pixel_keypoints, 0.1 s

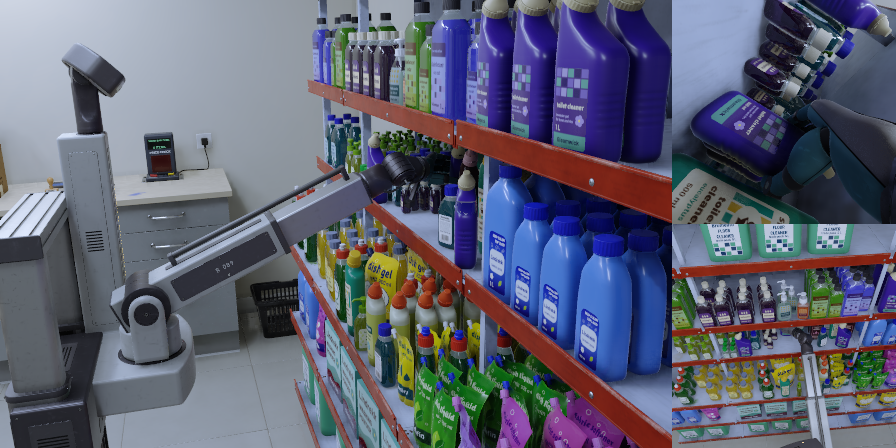R 334 -125 1834, 98 14 17, -13 -26 96, 83, tips 15 3 122, 21 102 120, 4 101 123, -13 105 120, -28 98 100. Base. Camera 832, -4 -96 -27

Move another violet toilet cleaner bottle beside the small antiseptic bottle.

R579418499625434504616424496t502534495i499483504m501488500r501496502l500499501 B500500500
